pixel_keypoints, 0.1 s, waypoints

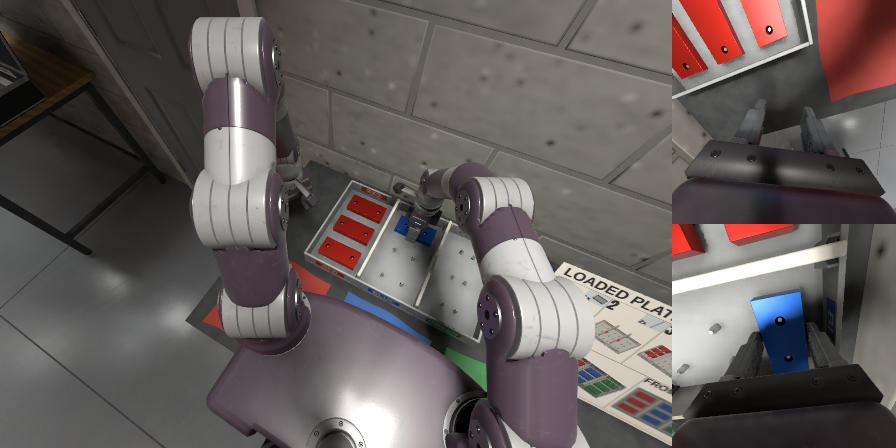R 239 16 901, 0 50 86, 49 -76 44, 63. L -110 -43 806, 0 50 87, -85 45 -26, 50. Base. Camera 819, 0 -51 -86

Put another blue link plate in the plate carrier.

R590468478 L452433500447483500470467500 B501500500
